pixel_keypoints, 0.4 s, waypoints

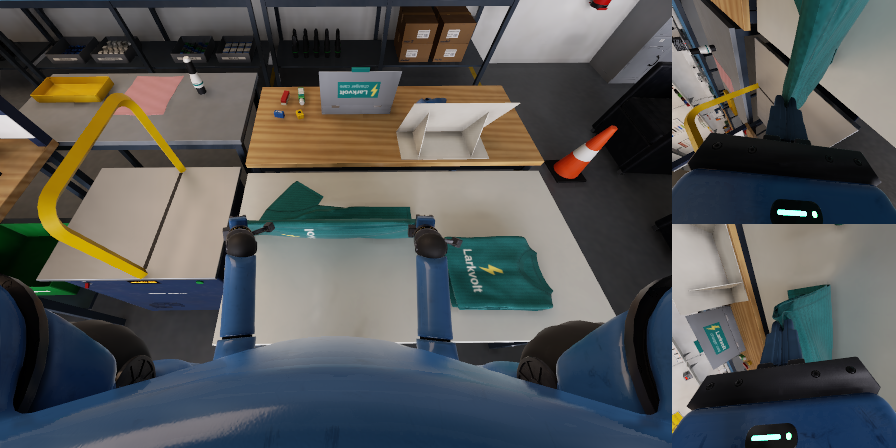R 283 -5 864, 18 -29 94, 0 96 29, 4. L -329 -1 862, -38 -27 89, 1 96 29, 4. Base. Head 0 60. Camera 953, 0 -50 -87

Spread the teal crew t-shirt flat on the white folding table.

R586524506583503508582509504 L404524506403511504402505508 B500500500
